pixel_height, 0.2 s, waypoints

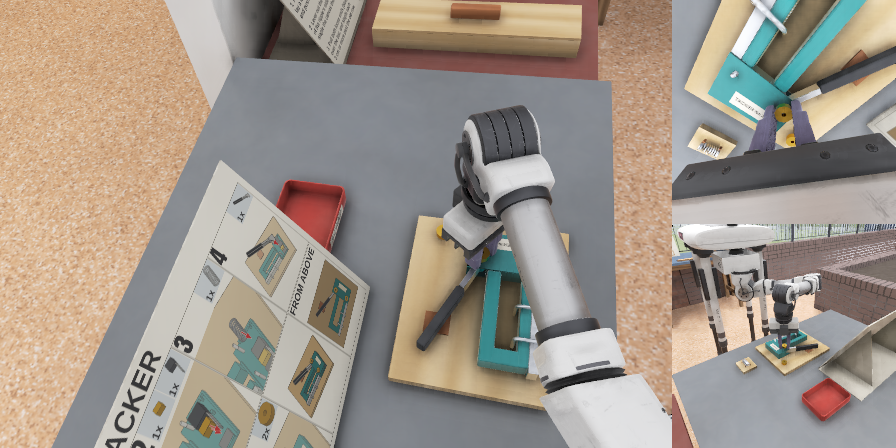R 110 685 396, -1 100 0, -78 -1 -63, 20. Base. Camera 741, -11 83 55, 99 13 0

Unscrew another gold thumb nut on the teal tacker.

R481251056500447500480
